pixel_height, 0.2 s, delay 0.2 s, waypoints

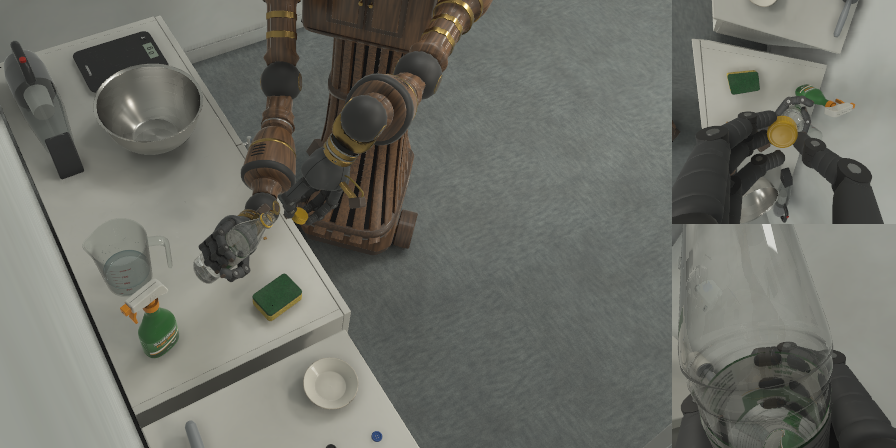R -161 1240 777, -33 -42 -84, -69 -50 53, 0, tips 0 -30 142, 23 -17 121, 0 -17 121, -23 -17 121. L -5 1121 817, -45 88 -18, -71 -47 -53, 21, tips 0 18 144, 23 -17 145, 0 -21 146, -23 -5 142. Camera 1473, 5 82 58, 100 -6 0

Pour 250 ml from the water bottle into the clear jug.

R240281217509474485500t500505500i500494492m500494492r500494492 L298208355500500500485t500480491i500516494m500521491r500500500
